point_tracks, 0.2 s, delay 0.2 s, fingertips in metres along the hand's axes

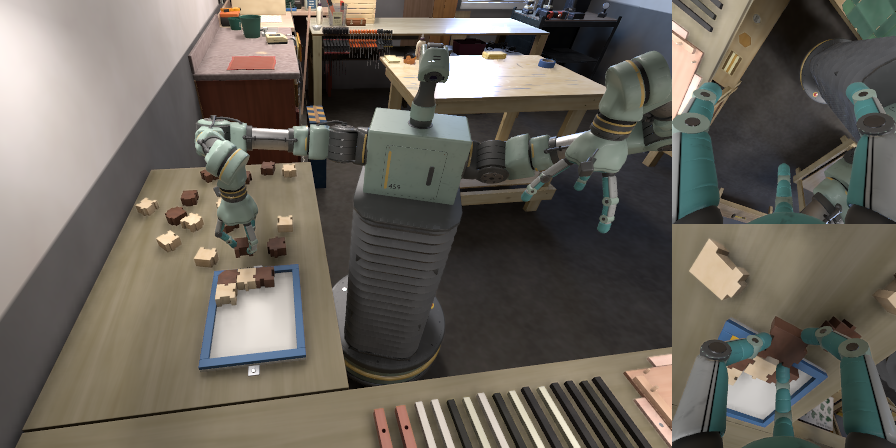R -239 48 904, -3 76 65, 98 -12 18, 42, tips 0 -24 145, 28 15 147, -27 14 147. L 479 -47 714, -2 76 65, -98 -15 14, 142, tips 0 82 147, 71 -41 147, -71 -41 147. Base. Camera 703, 3 -76 -64
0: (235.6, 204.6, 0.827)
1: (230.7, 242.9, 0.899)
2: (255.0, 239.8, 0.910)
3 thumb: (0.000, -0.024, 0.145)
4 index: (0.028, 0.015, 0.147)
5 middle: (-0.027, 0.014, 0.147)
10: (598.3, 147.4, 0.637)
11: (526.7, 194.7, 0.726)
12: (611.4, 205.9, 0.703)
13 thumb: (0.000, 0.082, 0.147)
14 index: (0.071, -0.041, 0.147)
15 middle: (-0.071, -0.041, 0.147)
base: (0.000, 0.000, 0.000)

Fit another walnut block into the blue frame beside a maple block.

0: (224.4, 221.7, 0.761)
1: (225.2, 264.8, 0.826)
2: (241.0, 254.1, 0.854)
3 thumb: (0.000, -0.017, 0.143)
4 index: (0.010, 0.009, 0.141)
5 middle: (-0.009, 0.009, 0.140)
10: (598.5, 147.6, 0.636)
11: (526.8, 194.9, 0.725)
12: (611.5, 206.1, 0.702)
